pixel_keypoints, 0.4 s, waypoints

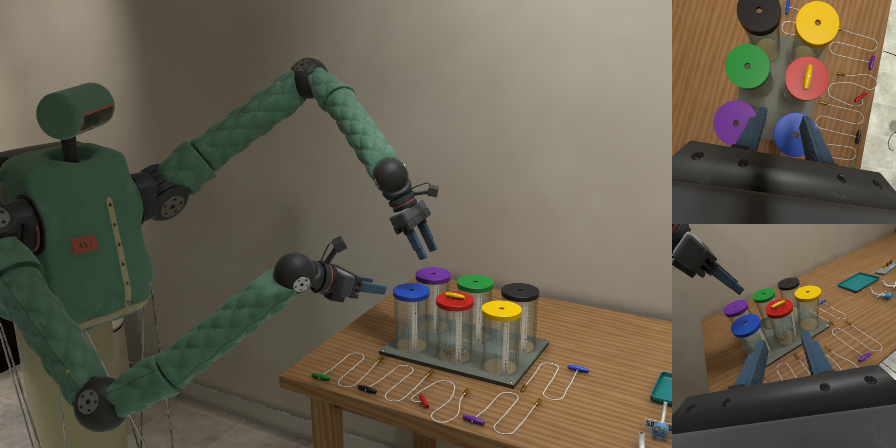R 85 139 1727, 82 17 55, 51 22 -83, 45. L 228 67 1932, 44 89 9, -54 35 -76, 45. Camera 922, -4 -95 -31

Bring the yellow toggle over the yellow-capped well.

R549590531589589520601604518 L589496472602570470612557472
